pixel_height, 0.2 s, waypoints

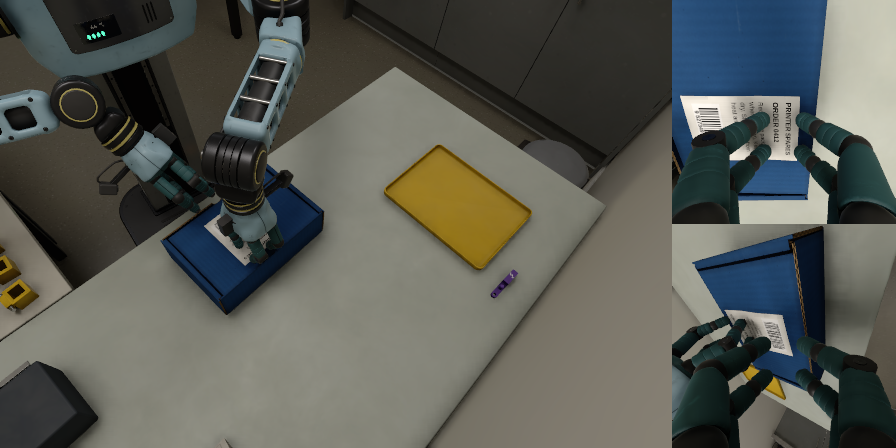R -207 614 416, 60 78 -16, -47 51 72, 23, tips 19 -20 131, 19 20 131, -19 20 131, -19 -19 131. L -103 648 341, 0 100 -1, 72 -1 -69, 23, tips 19 18 131, 19 -21 132, -19 -21 132, -19 18 132. Base. Camera 739, 5 86 51, 100 -6 0

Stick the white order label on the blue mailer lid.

R197196123500500500500t500500500i500500500m500500500r500500500 L257247079499500499485t500498500i500513497m500513497r500497499 B500500500
